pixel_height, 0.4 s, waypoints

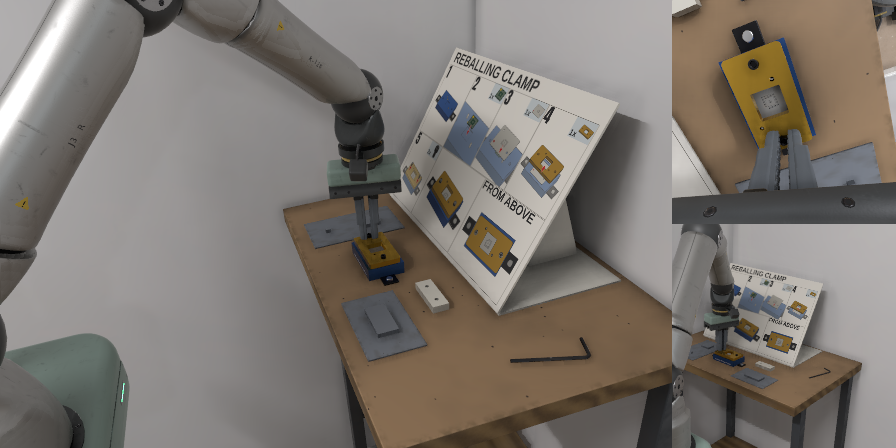R 4 440 790, -1 100 0, -100 -1 0, 7. Camera 482, -5 47 88, 99 11 0

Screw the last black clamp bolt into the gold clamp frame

R368230041500606500493
